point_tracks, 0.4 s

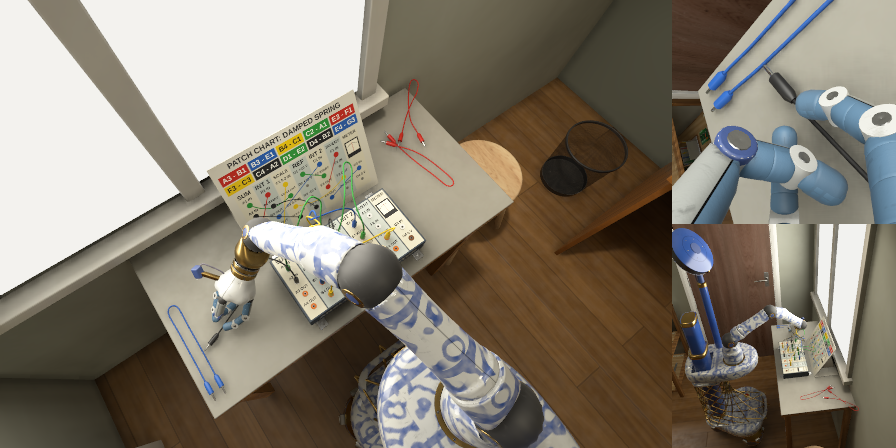R -270 229 934, -44 82 36, 35 -21 91, 26, tips 0 28 102, 15 9 146, -15 9 147. Base. Camera 995, 1 -37 -93
0: (237.2, 281.8, 0.891)
1: (212.6, 326.1, 0.913)
2: (224.8, 317.6, 0.955)
3: (0.000, 0.028, 0.102)
4: (0.015, 0.009, 0.146)
5: (-0.015, 0.009, 0.147)
base: (0.000, 0.000, 0.000)

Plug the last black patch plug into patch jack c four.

0: (231.4, 292.7, 0.887)
1: (206.5, 336.5, 0.910)
2: (219.0, 327.7, 0.951)
